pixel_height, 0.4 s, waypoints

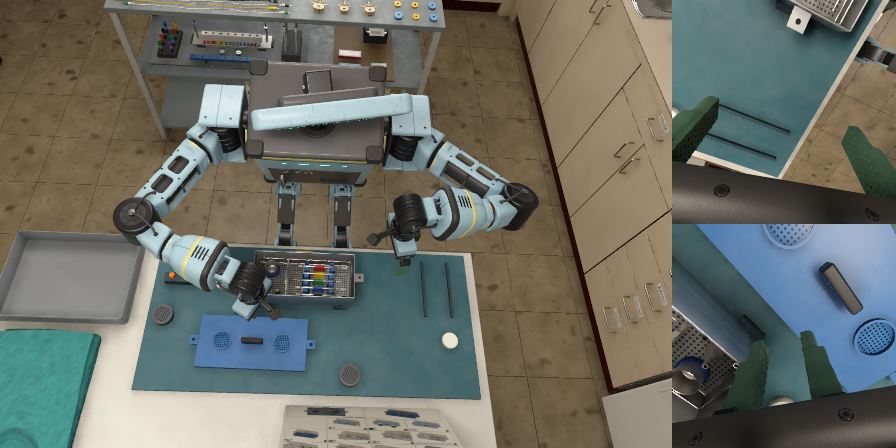R -151 1248 413, 1 100 0, -49 0 -87, 30. L 222 1130 541, 0 100 0, -18 0 98, 110. Base. Camera 1358, 5 88 48, 100 -5 0

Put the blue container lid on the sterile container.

R250335085499445501500 L394251228
